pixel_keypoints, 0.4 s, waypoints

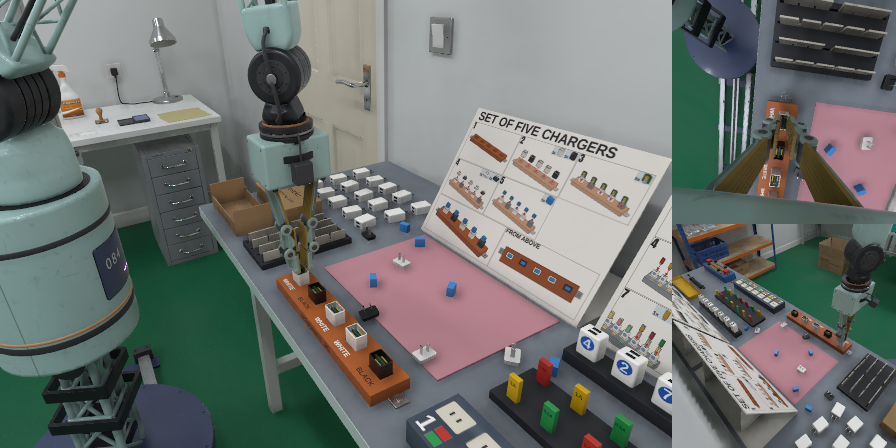R -68 64 916, 6 89 45, 88 -26 40, 13. Base. Camera 536, -5 -89 -45

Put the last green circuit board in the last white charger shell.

R457463501452555498473544503 B500500500
